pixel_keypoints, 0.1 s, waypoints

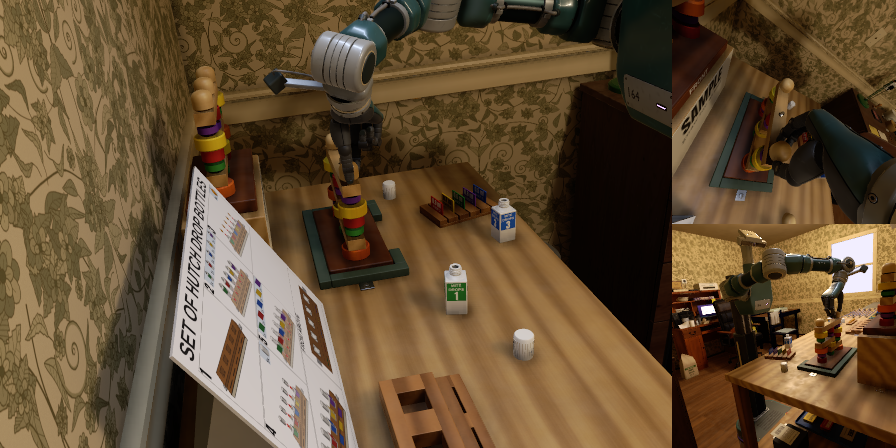R 22 -87 1028, 7 90 43, 12 -44 89, 24, tips 14 26 124, 24 66 125, 6 65 124, -11 43 56, -22 42 51. Base. Camera 572, -10 -89 -45

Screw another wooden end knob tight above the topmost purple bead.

R507310497511423507512412494t500501500i500499500r500500500l500500500 B499499500
